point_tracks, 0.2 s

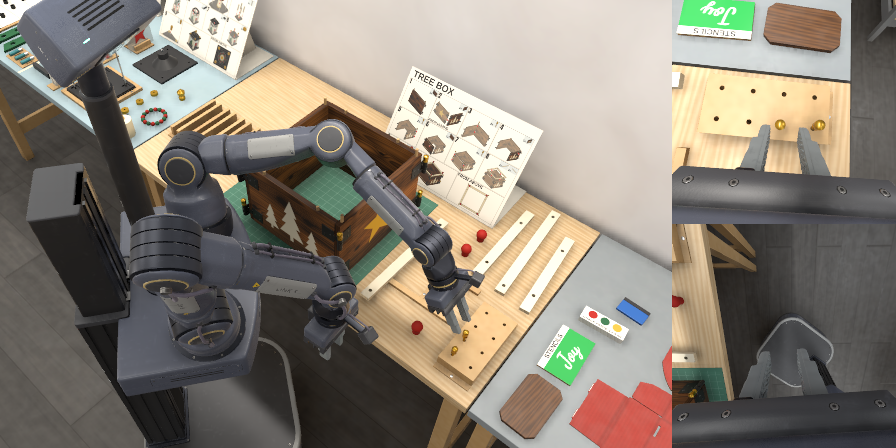R -9 242 1207, -1 64 77, -60 61 -52, 30. L 287 226 1404, 37 80 46, -64 58 -50, 31. Base. Camera 1313, 1 -64 -77
0: (330.7, 313.1, 1.115)
1: (337.8, 336.2, 1.220)
2: (322.8, 354.2, 1.194)
10: (444.6, 281.8, 1.349)
11: (453.7, 328.7, 1.392)
12: (465.6, 314.0, 1.417)
base: (0.000, 0.000, 0.000)

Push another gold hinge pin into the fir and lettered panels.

0: (330.6, 313.0, 1.115)
1: (337.8, 336.1, 1.220)
2: (322.8, 354.1, 1.194)
10: (444.6, 282.0, 1.351)
11: (453.9, 328.9, 1.394)
12: (465.8, 314.2, 1.419)
